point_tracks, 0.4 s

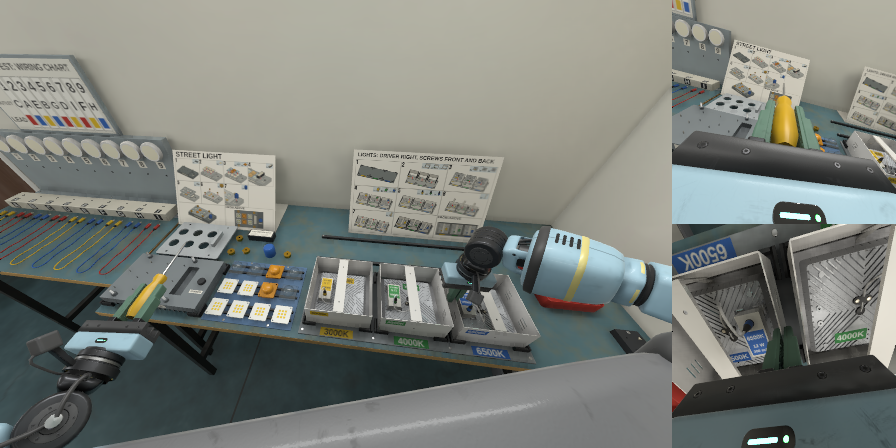R 327 205 627, 0 75 67, -99 -8 9, 2. L -387 140 468, 4 -67 74, 100 2 -3, 26. Base. Head -8 42. Camera 638, 0 -74 -67
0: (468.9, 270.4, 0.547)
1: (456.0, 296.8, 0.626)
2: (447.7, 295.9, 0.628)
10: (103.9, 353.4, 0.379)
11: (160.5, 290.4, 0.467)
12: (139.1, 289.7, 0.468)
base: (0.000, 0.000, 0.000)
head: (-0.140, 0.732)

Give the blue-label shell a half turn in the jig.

0: (469.6, 271.1, 0.549)
1: (458.7, 297.6, 0.627)
2: (446.4, 296.2, 0.631)
10: (103.9, 353.3, 0.379)
11: (154.6, 290.1, 0.467)
12: (145.1, 289.8, 0.468)
head: (-0.141, 0.730)
